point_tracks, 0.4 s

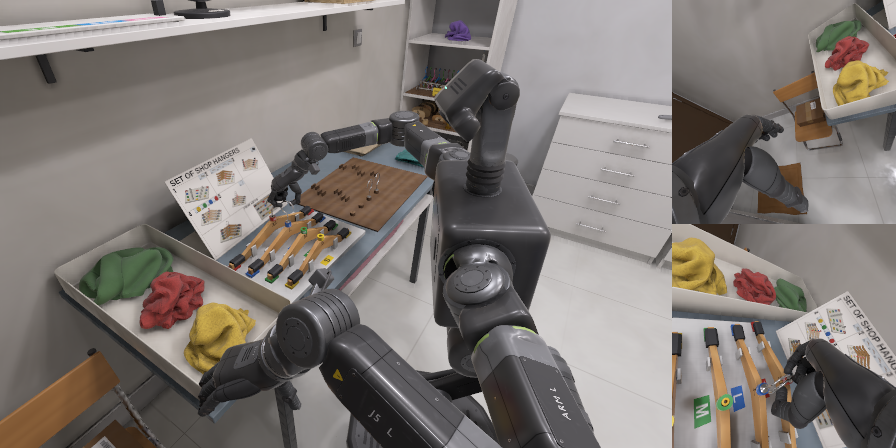R -165 -56 1198, 0 82 57, -97 13 -18, 10, tips 17 29 106, 18 65 108, 7 44 74, -10 40 66, -21 39 60. L -118 253 536, 0 82 57, 98 10 -15, 96, tips 15 12 123, 21 -106 124, 4 -106 125, -13 -107 122, -28 -104 102. Base. Camera 806, 0 -82 -57
0: (281.8, 173.1, 1.129)
1: (289.5, 205.3, 1.201)
2: (280.4, 206.4, 1.195)
3: (0.017, 0.029, 0.106)
4: (0.018, 0.065, 0.108)
5: (0.007, 0.044, 0.074)
6: (-0.010, 0.040, 0.066)
7: (-0.021, 0.039, 0.060)
10: (242.5, 343.1, 0.467)
11: (292.7, 401.6, 0.527)
12: (217.6, 388.4, 0.544)
13: (0.015, 0.012, 0.123)
14: (0.021, -0.106, 0.124)
15: (0.004, -0.106, 0.125)
16: (-0.013, -0.107, 0.122)
17: (-0.028, -0.104, 0.102)
base: (0.000, 0.000, 0.000)

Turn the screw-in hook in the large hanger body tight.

0: (282.5, 172.8, 1.129)
1: (289.1, 206.9, 1.191)
2: (281.8, 204.6, 1.203)
3: (0.018, 0.030, 0.106)
4: (0.017, 0.064, 0.107)
6: (-0.010, 0.040, 0.065)
10: (242.4, 343.2, 0.467)
11: (292.7, 401.7, 0.527)
12: (217.6, 388.5, 0.544)
